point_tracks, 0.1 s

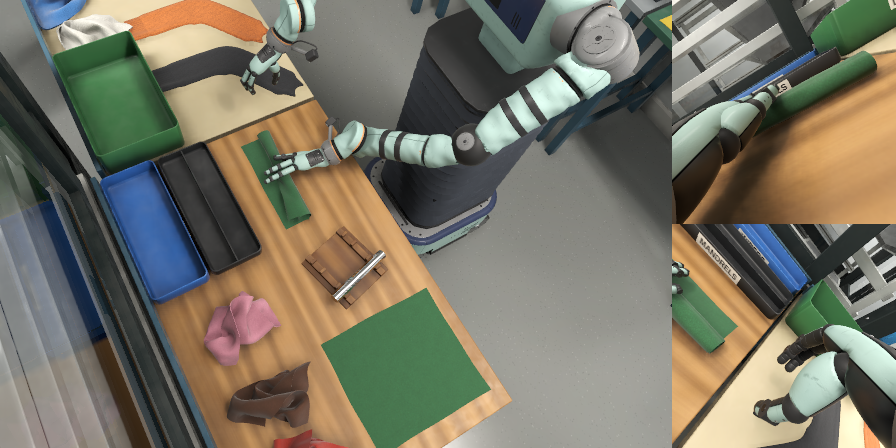R -179 -342 1267, -9 40 91, -87 42 -26, 46, tips 13 10 104, 17 69 105, 4 69 105. L -124 -136 1331, -60 31 73, 67 -31 68, 24, tips 47 -87 63, 22 -120 81, 3 -126 88. Base. Camera 1938, 8 -40 -91
0: (260.1, 50.0, 1.157)
1: (274.5, 79.7, 1.276)
2: (250.3, 89.1, 1.258)
3: (0.013, 0.010, 0.104)
4: (0.017, 0.069, 0.105)
5: (0.004, 0.069, 0.105)
10: (313.6, 151.4, 1.243)
11: (293.1, 168.6, 1.345)
12: (280.8, 172.6, 1.316)
13: (0.047, -0.087, 0.063)
14: (0.022, -0.120, 0.081)
15: (0.003, -0.126, 0.088)
base: (0.000, 0.000, 0.000)

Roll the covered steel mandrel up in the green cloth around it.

0: (259.9, 50.3, 1.157)
1: (274.3, 79.9, 1.276)
2: (250.0, 89.3, 1.258)
10: (309.6, 154.1, 1.243)
11: (289.4, 170.7, 1.346)
12: (277.6, 174.8, 1.318)
13: (0.046, -0.087, 0.063)
14: (0.023, -0.120, 0.082)
15: (0.001, -0.122, 0.093)
